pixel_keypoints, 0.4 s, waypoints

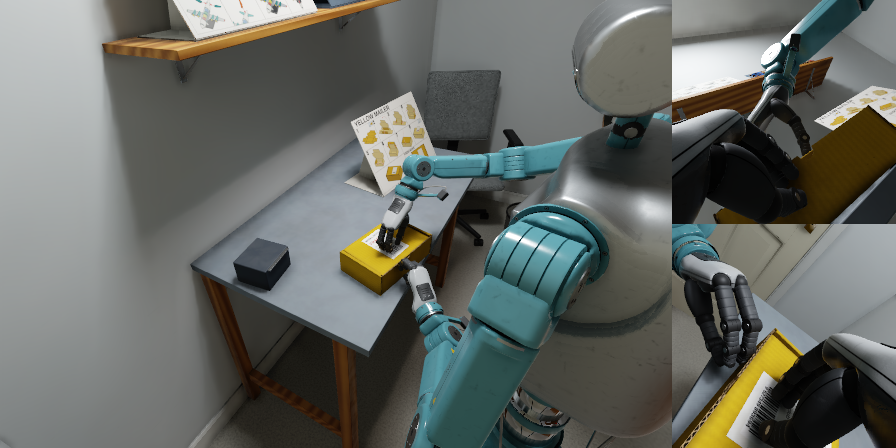R 161 58 998, 3 80 60, -72 44 -54, 23, tips 14 27 124, 20 65 125, 4 66 125. L 189 131 957, -24 -13 96, 18 97 18, 10, tips 15 -34 125, 21 -59 125, 5 -60 125. Base. Camera 734, -5 -80 -60

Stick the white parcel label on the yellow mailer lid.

R561482500565528502553540498t500500500i500502501m500500500 L590591501569581501568561500t500500499i500500500m499500500 B500500500
